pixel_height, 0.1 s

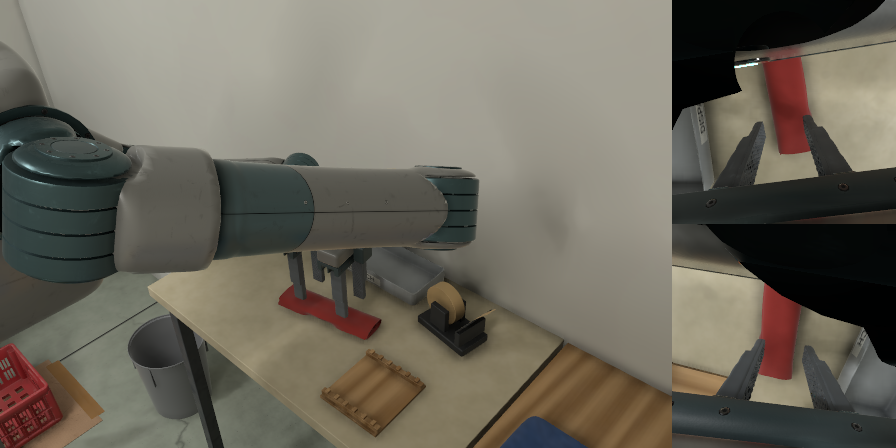R -23 865 945, 0 100 0, 57 0 82, 52. L -107 866 1003, 0 100 0, -57 0 -82, 52. Base. Camera 916, -4 58 81, 100 6 0

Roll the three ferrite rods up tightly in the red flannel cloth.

R347302056500500500500 L305284056500500500500 B500500500
